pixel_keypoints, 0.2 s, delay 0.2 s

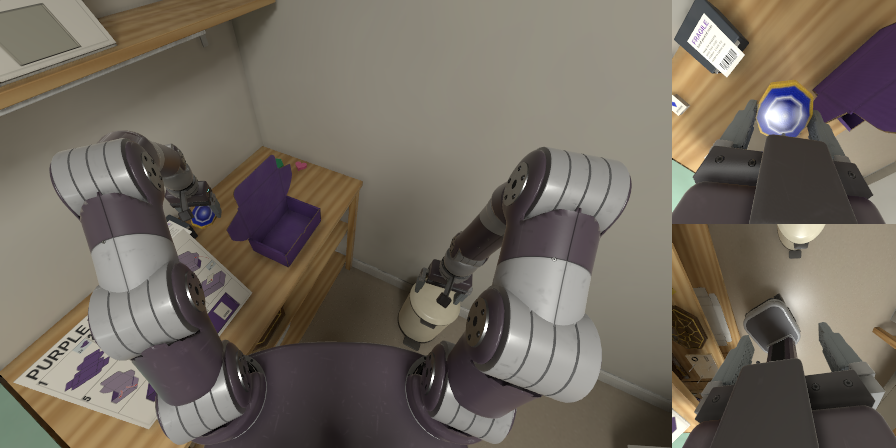R 281 191 722, 0 62 79, 94 26 -20, 94. L -389 -32 760, -8 47 88, 99 -8 13, 73. Base. Head 0 52. Camera 822, 0 -61 -79

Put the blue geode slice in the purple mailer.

R614570500 L385443497413479495384486492 B500500500
